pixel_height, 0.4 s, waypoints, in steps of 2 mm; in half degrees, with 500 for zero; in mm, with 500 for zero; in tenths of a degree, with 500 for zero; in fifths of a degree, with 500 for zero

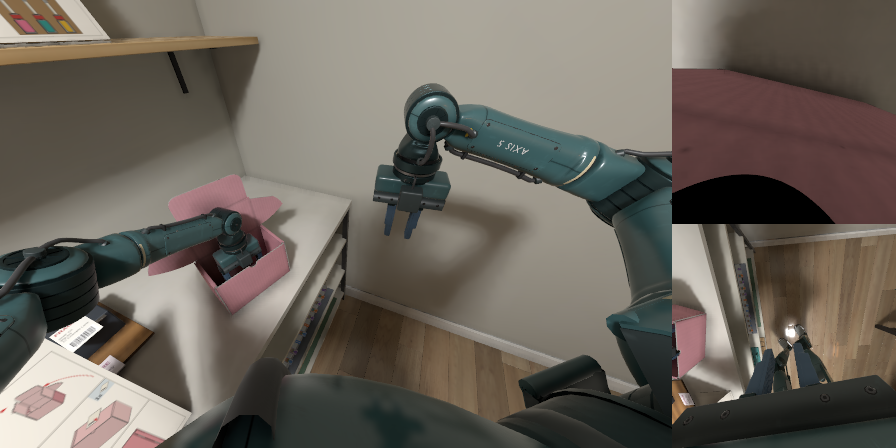R 120 294 318, -1 100 0, 97 1 -23, 27. L -270 564 412, 0 100 -1, 67 1 74, 88. Base. Head -15 41. Camera 1424, 0 66 75, 100 0 0

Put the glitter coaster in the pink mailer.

R397229565 L247275425501500500511 B500500500 E500500
